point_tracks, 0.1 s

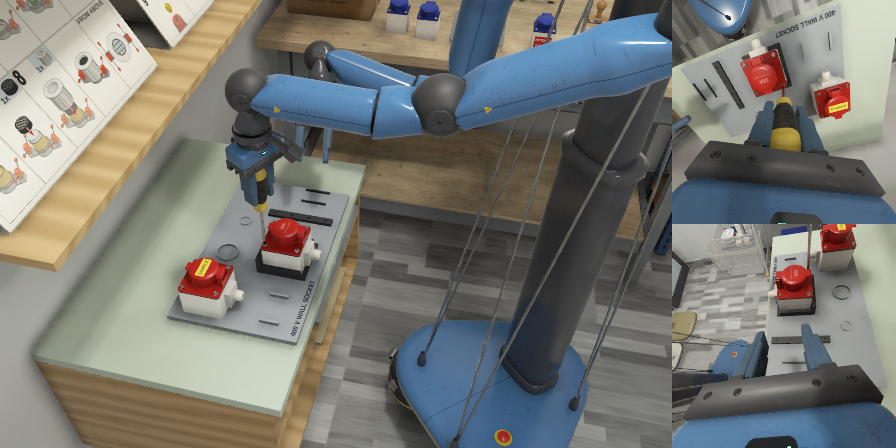R -52 -148 1394, -8 99 -10, -99 -7 8, 47. L -146 -59 1211, 0 72 70, -68 51 -52, 30. Base. Camera 1025, -1 -72 -69
0: (315.8, 102.1, 1.406)
1: (326.6, 156.4, 1.391)
2: (296.0, 154.5, 1.396)
10: (252.3, 140.7, 1.127)
11: (248.2, 198.2, 1.198)
12: (267.9, 185.5, 1.224)
base: (0.000, 0.000, 0.000)

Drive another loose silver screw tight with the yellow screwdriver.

0: (315.5, 102.2, 1.406)
1: (326.4, 156.5, 1.391)
2: (295.8, 154.6, 1.397)
10: (251.8, 142.1, 1.128)
11: (252.6, 194.2, 1.210)
12: (262.8, 191.8, 1.214)
